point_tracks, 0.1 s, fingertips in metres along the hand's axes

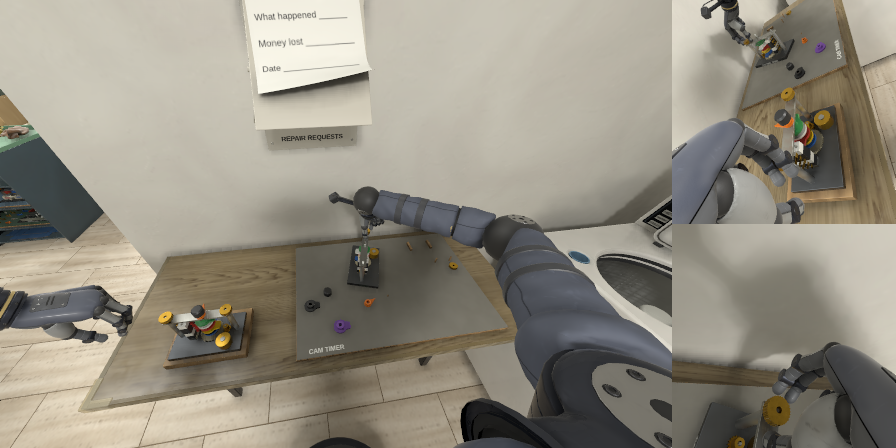R 108 23 784, 1 77 64, 37 -60 71, 34, tips 13 23 124, 24 72 126, 6 72 126, -10 40 61, -21 39 55. L -459 221 458, 6 74 67, -85 39 -36, 18, tips 15 -30 124, 24 -63 126, 6 -63 125, -10 -40 66, -21 -39 60. Base. Camera 1509, 0 -76 -65
0: (368.8, 201.1, 0.707)
1: (363.7, 234.5, 0.765)
2: (367.9, 224.9, 0.803)
3 thumb: (0.013, 0.023, 0.124)
4 index: (0.024, 0.072, 0.126)
5 middle: (0.006, 0.072, 0.126)
6 ring: (-0.010, 0.040, 0.061)
7 little: (-0.021, 0.039, 0.055)
10: (57.9, 301.7, 0.377)
11: (98.6, 336.8, 0.451)
12: (121.2, 326.2, 0.464)
13 thumb: (0.015, -0.030, 0.124)
14 index: (0.024, -0.063, 0.126)
15 middle: (0.006, -0.063, 0.125)
16 ring: (-0.010, -0.040, 0.066)
17 little: (-0.021, -0.039, 0.060)
base: (0.000, 0.000, 0.000)

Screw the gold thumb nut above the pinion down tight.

0: (368.5, 201.2, 0.706)
1: (363.4, 234.5, 0.764)
2: (367.2, 224.8, 0.803)
3 thumb: (0.014, 0.023, 0.124)
4 index: (0.024, 0.072, 0.125)
5 middle: (0.005, 0.072, 0.125)
6 ring: (-0.010, 0.041, 0.064)
7 little: (-0.021, 0.039, 0.058)
10: (57.7, 301.7, 0.378)
11: (98.4, 336.8, 0.451)
12: (121.0, 326.1, 0.465)
13 thumb: (0.015, -0.030, 0.125)
14 index: (0.024, -0.064, 0.126)
15 middle: (0.006, -0.064, 0.125)
